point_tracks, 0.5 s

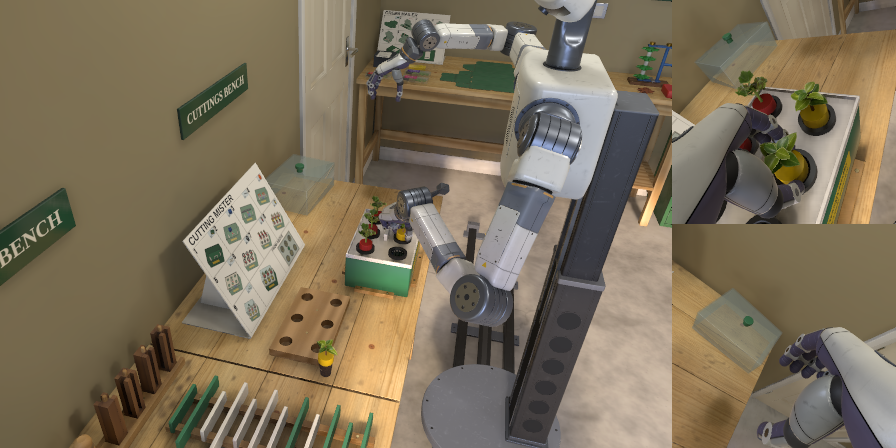R 159 -410 1731, -2 84 54, -96 -16 21, 65, tips 15 7 125, 21 87 125, 4 87 125, -12 88 122, -27 88 109. L 188 24 1524, 18 72 68, 49 53 -69, 29, tips 16 -25 124, 24 -69 125, 6 -68 125, -10 -43 56, -22 -42 51. Base. Camera 1771, 2 -84 -54
0: (387.4, 57.6, 1.666)
1: (397.7, 96.7, 1.722)
2: (371.6, 93.7, 1.740)
3: (0.015, 0.007, 0.125)
4: (0.021, 0.087, 0.125)
5: (0.004, 0.087, 0.125)
6: (-0.012, 0.088, 0.122)
7: (-0.027, 0.088, 0.109)
10: (397.3, 200.0, 1.443)
11: (406.5, 236.4, 1.507)
12: (396.5, 227.1, 1.540)
13: (0.016, -0.025, 0.124)
14: (0.024, -0.069, 0.125)
15: (0.006, -0.068, 0.125)
16: (-0.010, -0.043, 0.056)
17: (-0.022, -0.042, 0.051)
base: (0.000, 0.000, 0.000)

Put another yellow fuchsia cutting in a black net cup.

0: (387.3, 57.6, 1.666)
1: (397.6, 96.8, 1.722)
2: (371.5, 93.8, 1.740)
5: (0.004, 0.088, 0.125)
7: (-0.028, 0.090, 0.109)
10: (397.1, 200.0, 1.443)
11: (406.9, 237.0, 1.505)
12: (395.8, 226.6, 1.542)
13: (0.015, -0.021, 0.124)
14: (0.024, -0.073, 0.125)
15: (0.006, -0.071, 0.125)
16: (-0.010, -0.044, 0.055)
17: (-0.021, -0.041, 0.051)
